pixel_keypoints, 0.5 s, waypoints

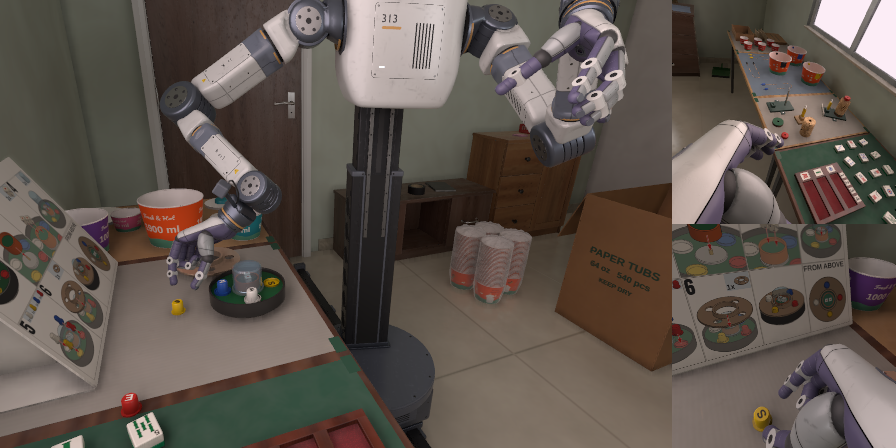R -291 109 751, -19 97 -18, -95 -13 27, 18, tips 15 24 124, 15 70 126, 6 44 74, -10 40 66, -22 39 60. L 241 -157 463, -73 68 5, -31 -40 86, 96, tips 15 12 123, 21 -106 124, 4 -106 125, -13 -107 122, -28 -104 102. Base. Camera 1200, 3 -93 -36

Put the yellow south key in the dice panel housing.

R360513495351606494336602491t500500500i500500500m500500500r500500500l500500500 L777196500 B500500500
